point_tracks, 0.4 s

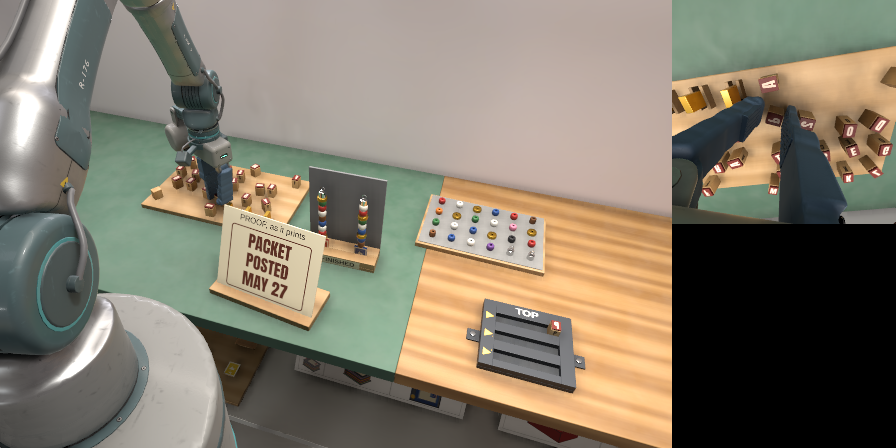R -273 -69 1073, -2 76 64, -73 -45 51, 26. Base. Camera 686, 2 -76 -65
0: (205.8, 146.1, 0.996)
1: (220.3, 196.6, 1.061)
2: (208.0, 188.1, 1.085)
base: (0.000, 0.000, 0.000)

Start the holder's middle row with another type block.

0: (206.5, 149.4, 1.000)
1: (220.9, 199.5, 1.066)
2: (208.7, 190.9, 1.089)
